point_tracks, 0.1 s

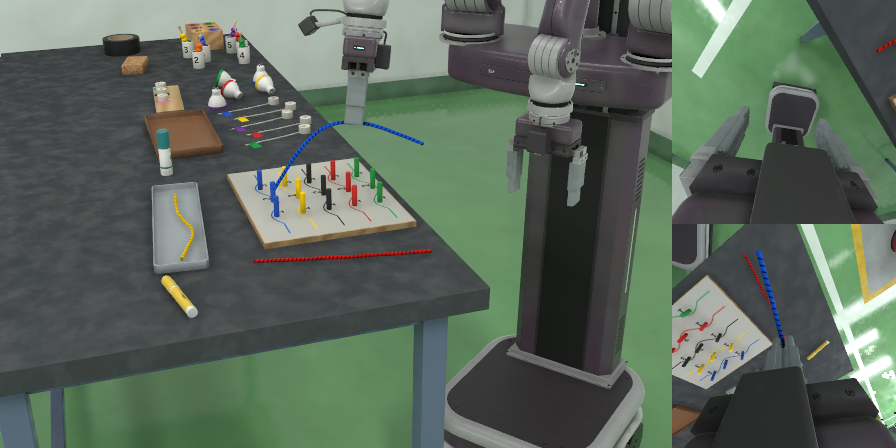R 29 -169 1395, -9 97 23, -9 23 -97, 5. L 343 -56 1468, 2 91 41, -81 -23 54, 94. Camera 1470, -2 -91 -41
0: (361.2, 37.6, 1.367)
1: (354.1, 114.5, 1.407)
2: (352.9, 116.2, 1.383)
10: (547.9, 119.6, 1.418)
11: (510.8, 182.3, 1.499)
12: (575.4, 196.5, 1.437)

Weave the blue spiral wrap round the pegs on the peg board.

0: (334.9, 30.7, 1.409)
1: (330.9, 105.6, 1.449)
2: (326.9, 106.8, 1.431)
10: (547.7, 119.6, 1.418)
11: (510.6, 182.3, 1.499)
12: (575.2, 196.4, 1.437)
